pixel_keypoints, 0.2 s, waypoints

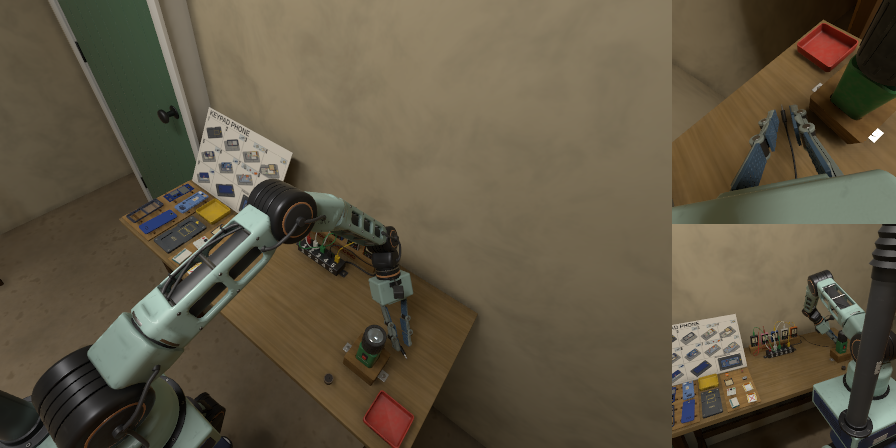R 175 311 855, 21 97 15, -92 25 -32, 23. Base. Camera 867, 7 -68 -73

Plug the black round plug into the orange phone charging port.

R556612502 B500500500
